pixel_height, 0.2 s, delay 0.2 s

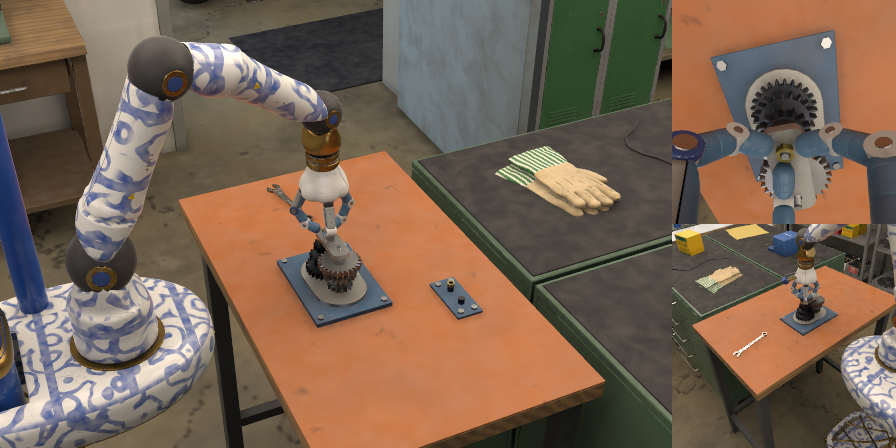R -38 974 1385, 1 100 0, 95 -1 -31, 20, tips 0 -18 133, 16 9 133, -15 9 132. Base. Camera 1078, -1 57 82, 100 2 0

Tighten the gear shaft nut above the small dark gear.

R325231105499395501499t500500500i500500499m500500500
